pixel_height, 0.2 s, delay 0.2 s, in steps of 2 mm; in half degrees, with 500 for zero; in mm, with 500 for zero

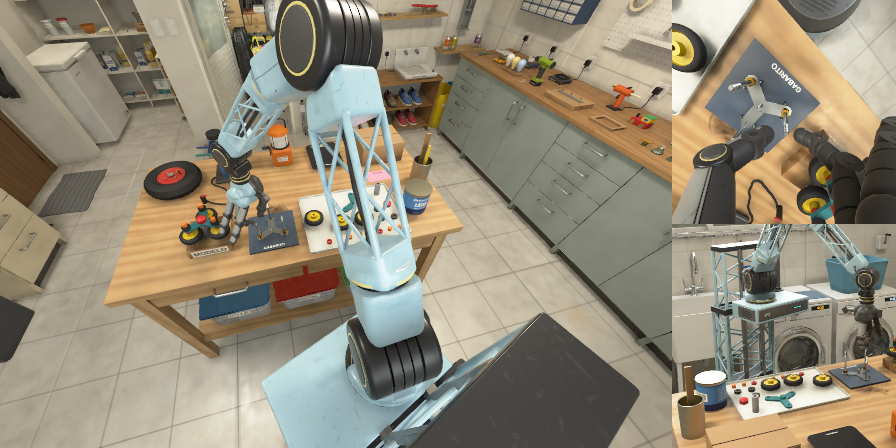R -294 695 627, -1 100 0, -58 0 -81, 25, tips 0 -25 176, 30 123 159, 0 23 178, -30 119 162. Camera 1711, 0 76 65, 100 0 0

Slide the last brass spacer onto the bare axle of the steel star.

R277211518499505499501t500499500i500502498m500500500r500505496
